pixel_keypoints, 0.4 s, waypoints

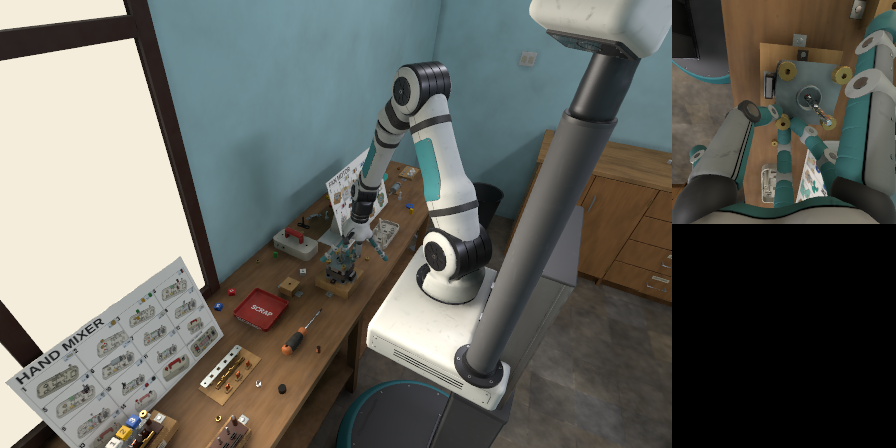R 56 108 1250, -13 83 54, -19 -56 81, 15, tips 0 -17 148, 109 -35 132, 9 11 148, -8 12 148, -110 -36 132. Base. Camera 958, 2 -80 -60

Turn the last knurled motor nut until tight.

R522506491514547505517543494t500513493i494502505m492493493r505492493l507502506 B500500500
